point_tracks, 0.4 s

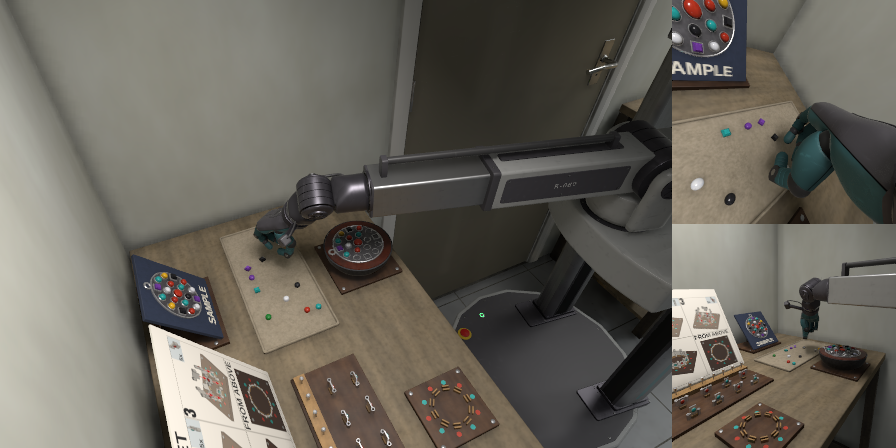R -136 64 1038, 3 73 69, -84 -36 41, 2, tips 18 32 104, 18 63 105, 7 36 87, -9 32 78, -18 32 70. Base. Camera 828, 0 -72 -69
0: (269.0, 211.8, 0.956)
1: (279.4, 252.6, 1.034)
2: (271.8, 248.9, 1.043)
3: (0.018, 0.032, 0.104)
4: (0.018, 0.063, 0.105)
5: (0.007, 0.036, 0.087)
6: (-0.009, 0.032, 0.078)
7: (-0.018, 0.032, 0.070)
base: (0.000, 0.000, 0.000)

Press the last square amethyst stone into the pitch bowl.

0: (241.7, 224.6, 0.981)
1: (252.7, 263.3, 1.059)
2: (245.5, 259.5, 1.068)
6: (-0.009, 0.031, 0.077)
7: (-0.018, 0.032, 0.071)
